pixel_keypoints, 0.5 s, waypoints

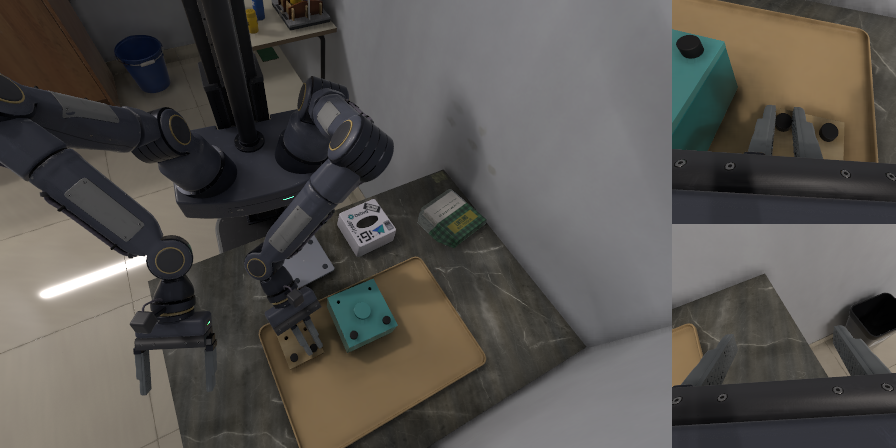R -273 277 576, 2 100 8, -100 2 -7, 99. L -52 274 748, 44 88 17, -82 48 -32, 16. Base. Camera 818, 5 -51 -86

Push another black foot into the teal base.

R339636500 L452606479473679482481670476 B500500500
